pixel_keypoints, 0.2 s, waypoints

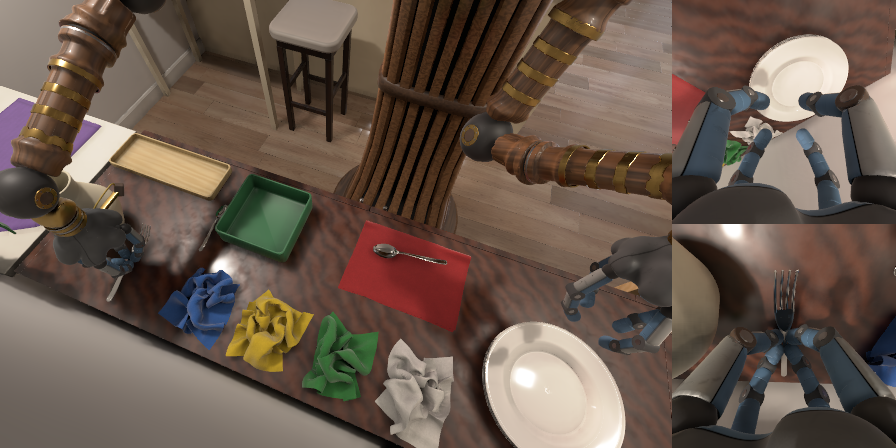R -499 83 748, -2 47 88, 44 80 -41, 7, tips 0 -14 179, 16 1 179, 1 13 178, -14 0 179. L 460 166 552, -15 74 66, 97 24 -4, 60, tips 0 40 179, 39 0 179, 0 -39 179, -40 0 179. Base. Camera 745, 2 -47 -88

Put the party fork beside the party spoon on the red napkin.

R259510503291539501293549505t500502499i496497498m499499500r501501499 L816575500785648500736630500t500500500i500500500m500500500r500500500 B500500500
